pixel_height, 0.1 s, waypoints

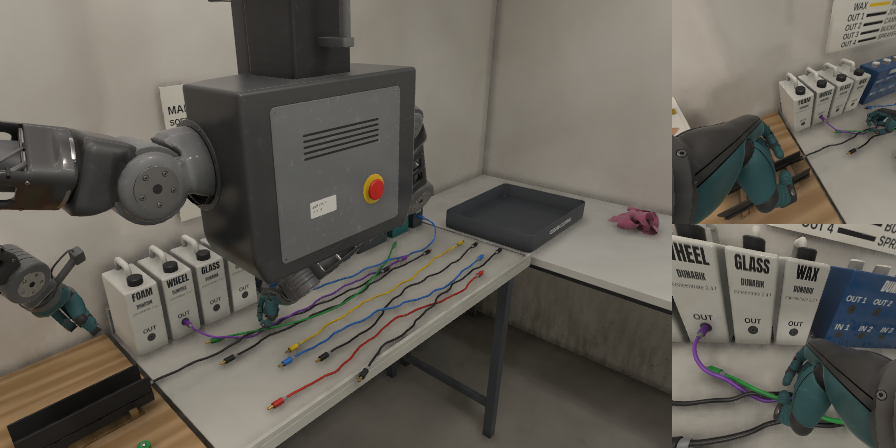R -226 763 1118, -38 92 -14, -33 0 94, 2, tips 17 35 106, 19 59 108, 7 44 72, -10 40 63. L -469 533 779, 43 89 14, 60 -17 -78, 10, tips 17 -29 106, 18 -65 108, 7 -44 74, -10 -40 66. Base. Camera 789, -1 39 92, 100 3 0

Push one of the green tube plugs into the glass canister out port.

R260325022500502500512t500492501i498508499m499500502r500500503 L096328256499501500499t499500500m500500500r500500500 B500500500
